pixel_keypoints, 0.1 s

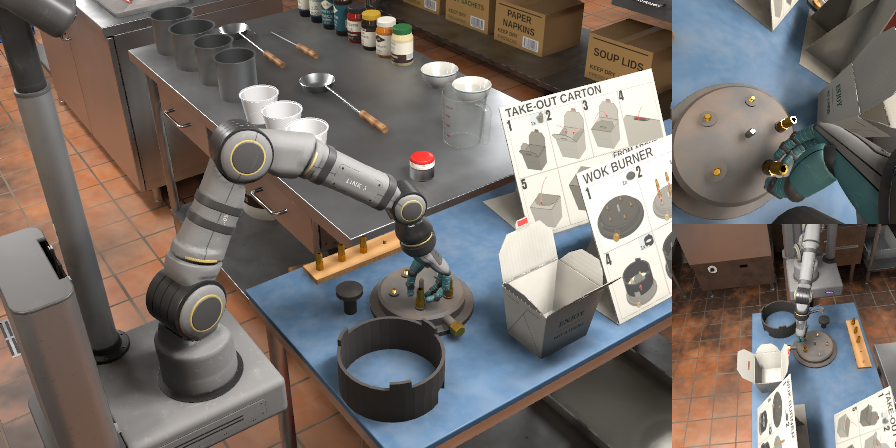R 161 132 1522, -31 81 50, 95 23 22, 23, tips 12 21 104, 20 57 105, 5 58 105. Base. Camera 1906, -5 -83 -55

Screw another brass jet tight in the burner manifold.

R599514516575604491591598508t500500500i500500500m500501500
